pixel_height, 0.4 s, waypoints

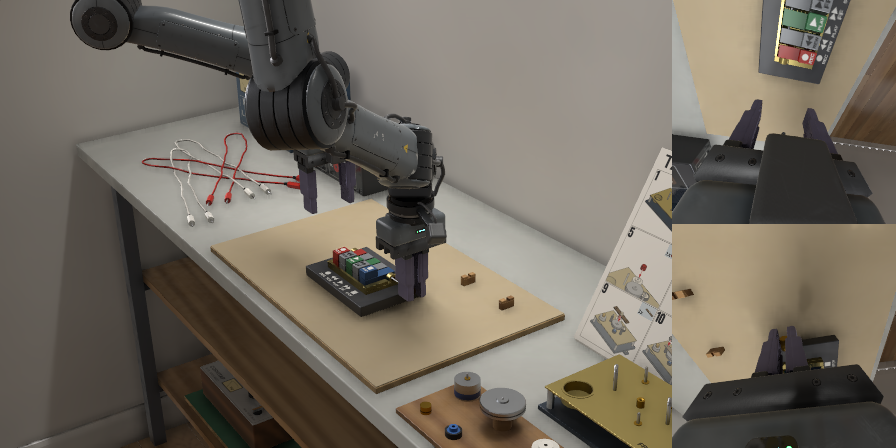R 78 756 1374, 0 100 0, -86 0 -51, 12. L -45 681 1555, 0 100 0, -86 0 -52, 60. Base. Camera 807, -2 42 91, 100 5 0

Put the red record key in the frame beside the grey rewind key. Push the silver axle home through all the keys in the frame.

R399279052500500500488 L327192132500500501534 B500500500
